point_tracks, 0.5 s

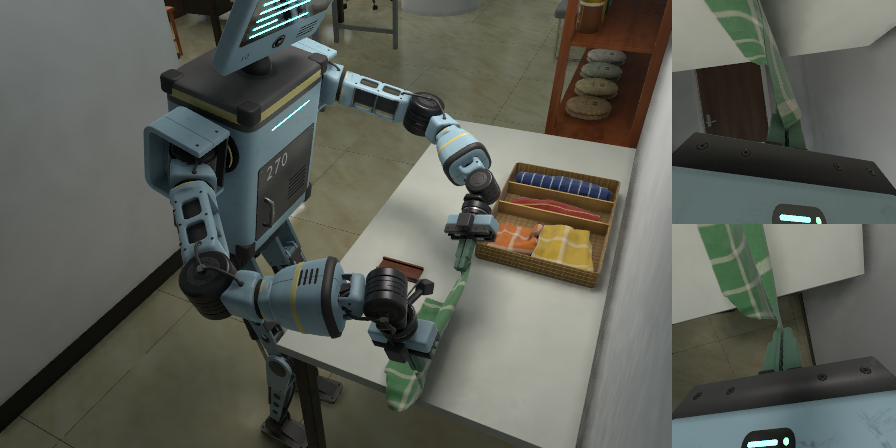R 150 257 1013, 34 68 65, 84 10 -54, 2. L 284 94 1248, -34 87 -35, 75 2 -66, 2. Base. Camera 1825, -7 -80 -60
0: (399.1, 325.7, 0.935)
1: (410.7, 360.8, 1.019)
2: (421.5, 363.6, 1.007)
10: (472.9, 218.2, 1.290)
11: (464.3, 264.5, 1.241)
12: (455.6, 263.8, 1.255)
base: (0.000, 0.000, 0.000)

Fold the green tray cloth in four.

0: (378.5, 300.0, 0.926)
1: (393.9, 337.2, 1.009)
2: (403.7, 339.4, 0.998)
10: (462.0, 198.1, 1.279)
11: (451.7, 243.7, 1.230)
12: (443.8, 243.1, 1.243)
